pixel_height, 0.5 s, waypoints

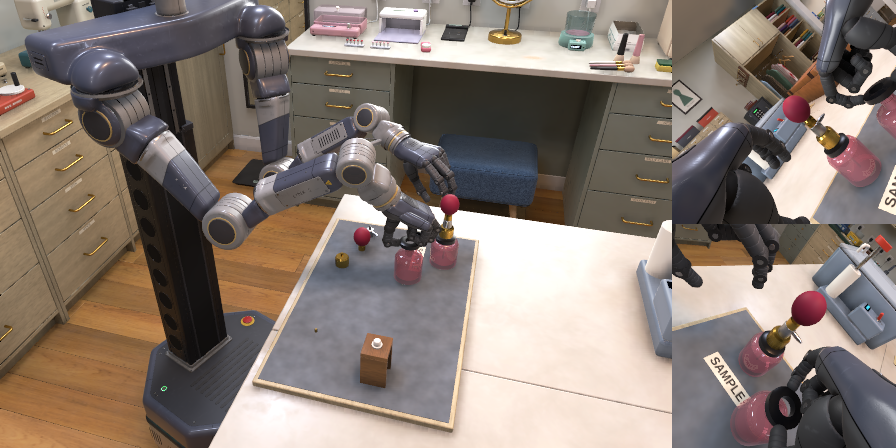R 142 672 898, 0 100 1, 99 0 11, 23, tips 16 21 107, 17 73 107, 6 45 62, -10 43 56, -22 42 50. L 215 642 1047, 46 82 -34, -47 54 69, 60, tips 15 -9 125, 24 -84 126, 6 -84 125, -10 -40 66, -21 -39 60. Base. Camera 767, -1 56 83, 100 1 0

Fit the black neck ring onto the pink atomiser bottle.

R409248090500500500485t501507498i501494499m500500500r500500500l500500500 L436194125500500500501t500500500i500500500m501500500r500500499l500500501 B500500500
